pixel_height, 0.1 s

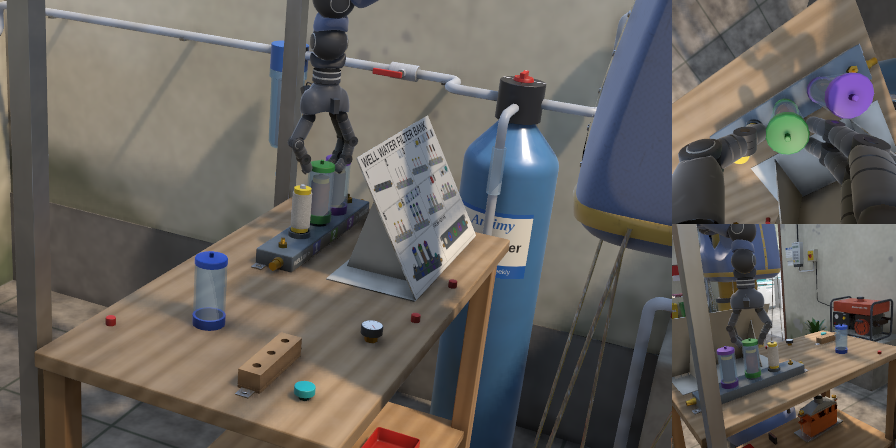R 17 623 2044, 1 100 0, 86 -1 52, 49, tips 0 -33 176, 15 38 178, -15 38 178. Base. Camera 798, 3 35 94, 100 -8 0

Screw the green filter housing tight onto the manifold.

R319162176501552501485t500517495i500487497m500485497 B500500500
